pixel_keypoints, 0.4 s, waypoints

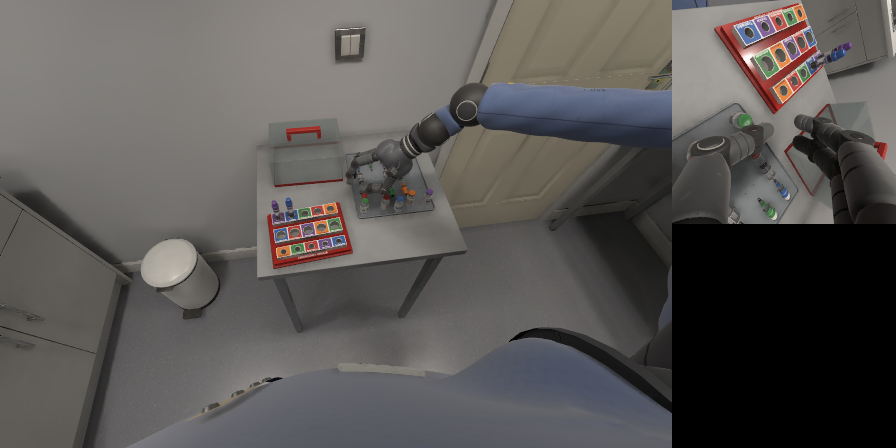R 68 -122 920, -65 39 65, -69 -67 -28, 24, tips 0 -24 177, 15 23 178, -15 23 178. Base. Head -8 57. Camera 1672, 0 -54 -84

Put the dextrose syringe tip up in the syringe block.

R555387507546433524530426526t500501500i500499500m500500500 B500500500 E500499
